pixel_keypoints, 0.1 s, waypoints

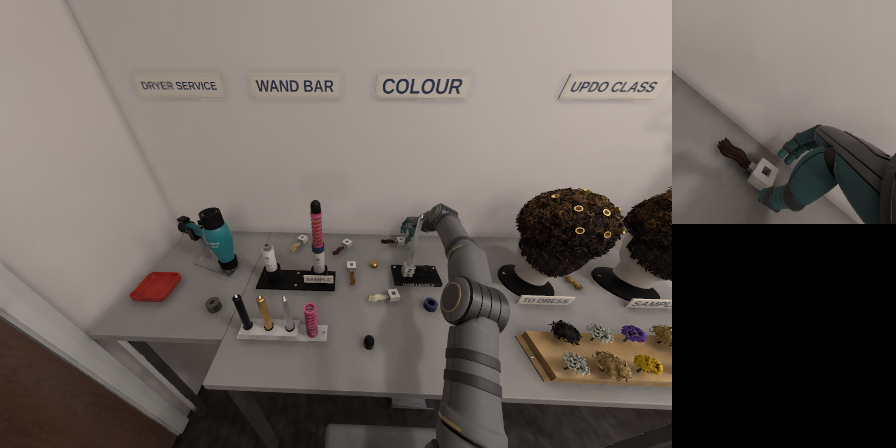R 266 45 862, -21 73 65, 1 -66 75, 42, tips 13 12 105, 18 67 105, 4 67 106. Base. Camera 577, 0 -82 -58

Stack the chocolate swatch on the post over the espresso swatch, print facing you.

R579485513567529507564510516t500500500i500500500m500500500 B500501500
